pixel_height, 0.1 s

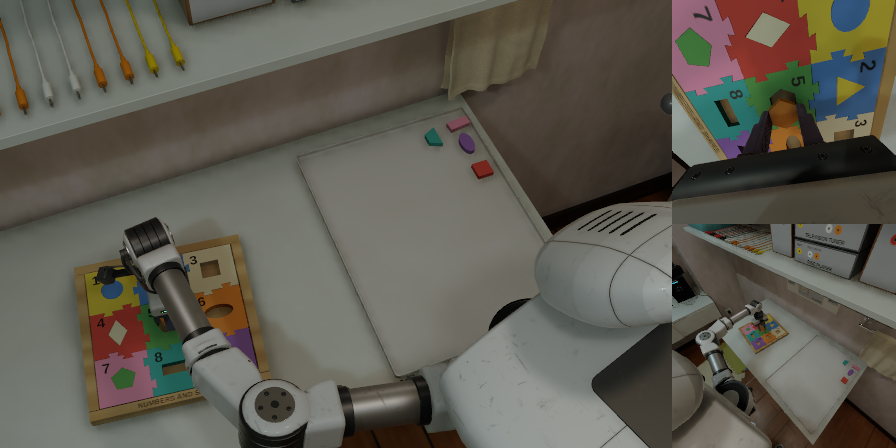R -281 1371 742, 0 100 0, -26 0 96, 35. Base. Camera 1426, 0 83 56, 100 -1 0

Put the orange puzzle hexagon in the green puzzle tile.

R169313053502500500499
